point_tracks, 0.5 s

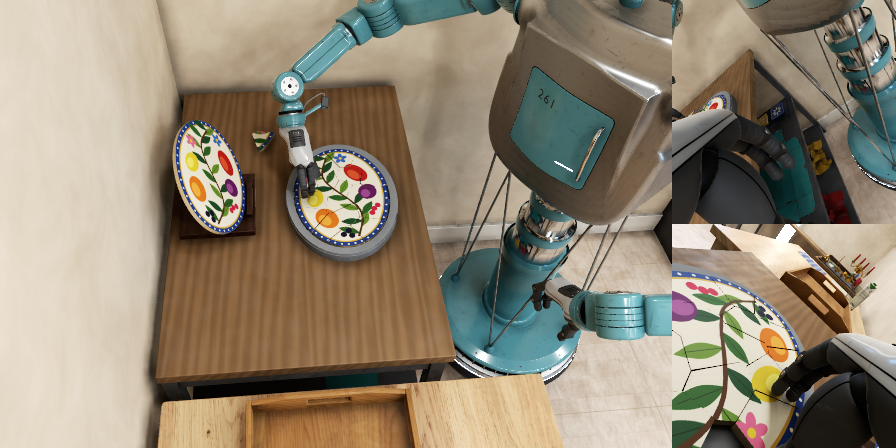R -71 -97 1435, 5 71 70, 15 69 -71, 55, tips 15 9 124, 24 77 126, 6 83 125. L 401 176 1133, -2 62 78, 32 74 -58, 52, tips 15 -13 124, 24 -80 126, 6 -80 126. Base. Camera 1107, 2 -62 -78
0: (300.6, 140.5, 1.351)
1: (303.1, 171.6, 1.462)
2: (306.8, 192.2, 1.408)
3: (0.015, 0.009, 0.124)
4: (0.024, 0.077, 0.126)
5: (0.006, 0.083, 0.125)
10: (572.4, 282.9, 1.039)
11: (562.0, 334.8, 1.112)
12: (541.4, 302.3, 1.154)
13: (0.015, -0.013, 0.124)
14: (0.024, -0.080, 0.126)
15: (0.006, -0.080, 0.126)
base: (0.000, 0.000, 0.000)

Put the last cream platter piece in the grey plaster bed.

0: (303.3, 136.5, 1.322)
1: (306.3, 160.0, 1.444)
2: (303.1, 189.2, 1.387)
3: (0.015, 0.003, 0.124)
4: (0.024, 0.090, 0.126)
5: (0.006, 0.091, 0.125)
10: (572.5, 282.9, 1.039)
11: (562.2, 335.0, 1.112)
12: (541.4, 302.1, 1.154)
15: (0.006, -0.081, 0.126)
